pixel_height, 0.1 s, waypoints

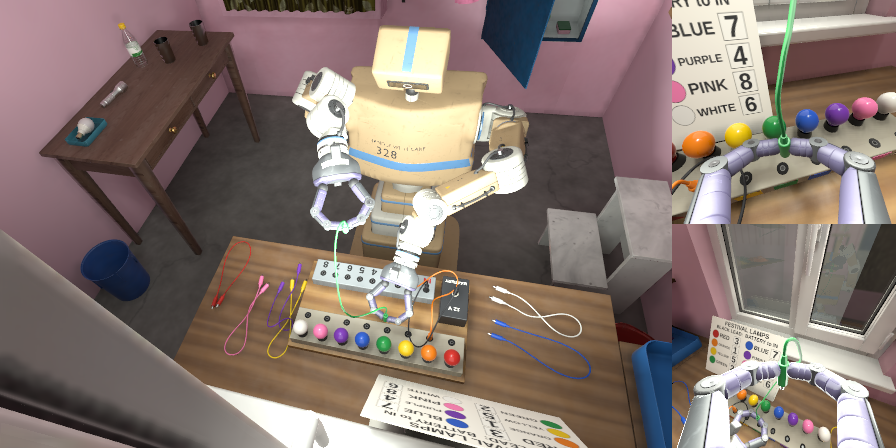R -43 592 431, 11 38 -92, -99 -1 -12, 5, tips 0 -12 130, 0 10 130. L 25 930 393, -39 51 -77, -89 -1 45, 5, tips 0 12 128, 0 -10 130. Base. Camera 1048, -8 80 60, 99 10 0

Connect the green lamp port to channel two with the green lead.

R344229456500500500495t500509495i500487492 L385325101500499500495t500484490i500527480 B500500500
